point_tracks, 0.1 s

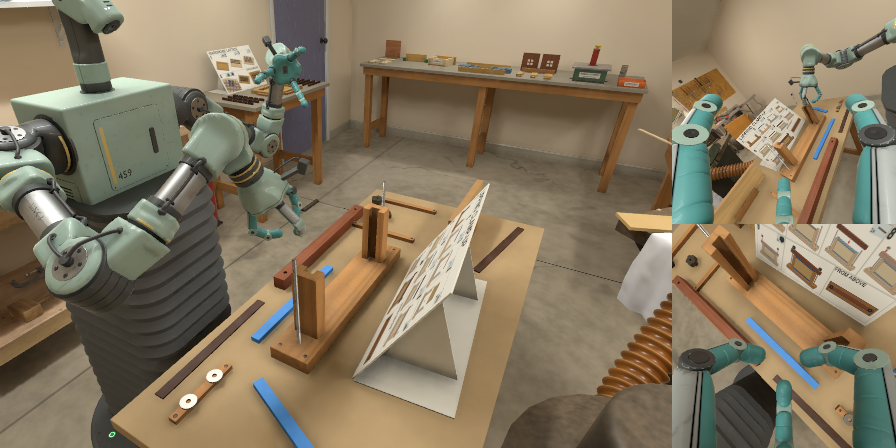R -87 11 830, 43 64 64, -25 76 -59, 40, tips 0 -31 134, 23 14 132, -23 13 131. L -129 -394 1128, 20 55 -81, -98 11 -16, 142, tips 0 82 147, 71 -41 147, -71 -41 147. Base. Camera 651, 0 -87 -50
0: (258.6, 186.8, 0.753)
1: (296.1, 217.1, 0.848)
2: (286.7, 240.3, 0.812)
3: (0.000, -0.031, 0.134)
4: (0.023, 0.014, 0.132)
5: (-0.023, 0.013, 0.131)
10: (283.2, 67.1, 1.226)
11: (257.3, 79.6, 1.115)
12: (317.0, 76.4, 1.142)
13: (0.000, 0.082, 0.147)
14: (0.071, -0.041, 0.147)
15: (-0.071, -0.041, 0.147)
base: (0.000, 0.000, 0.000)

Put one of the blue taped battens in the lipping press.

0: (279.0, 187.1, 0.779)
1: (314.5, 222.4, 0.863)
2: (299.5, 243.9, 0.828)
3: (0.000, -0.030, 0.133)
4: (0.026, 0.015, 0.133)
5: (-0.026, 0.015, 0.132)
10: (283.3, 67.1, 1.226)
11: (257.4, 79.6, 1.115)
12: (317.0, 76.4, 1.142)
